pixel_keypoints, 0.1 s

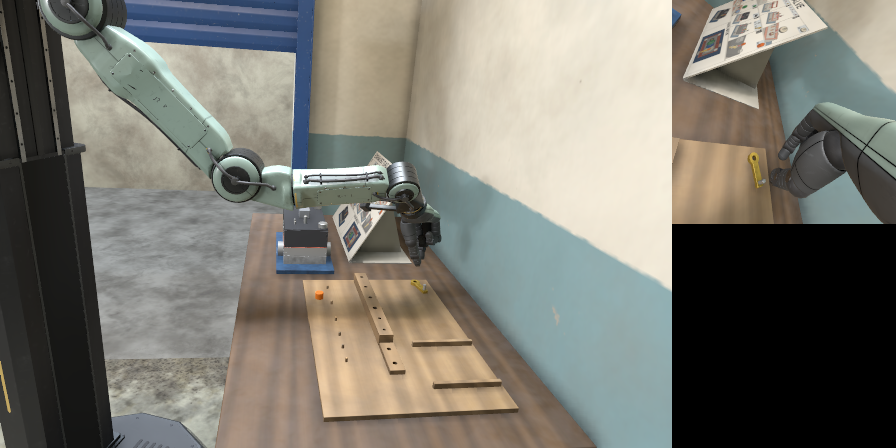R 212 81 1154, 15 93 33, 44 -36 82, 6, tips 20 38 148, 21 74 150, 8 53 90, -13 48 80. Base. Camera 1343, 7 -94 -32

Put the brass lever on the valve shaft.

R581495503584564500588556506t500499500i500501500m500500500r500500500 B500500500
